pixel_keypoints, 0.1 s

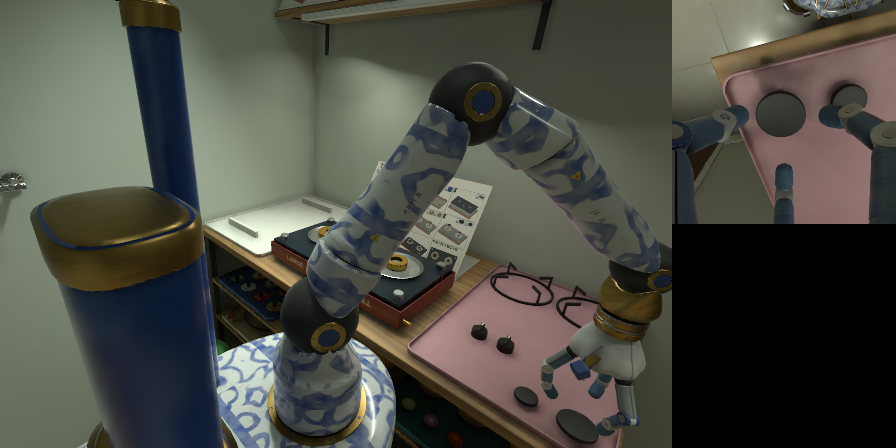R 402 290 552, -5 92 38, -4 -38 92, 69, tips 0 -43 145, 37 22 146, -37 21 145. Base. Camera 527, 4 -92 -38

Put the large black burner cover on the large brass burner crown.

R772682501769810495727734504t500500500i500500500m500500500 B500500500
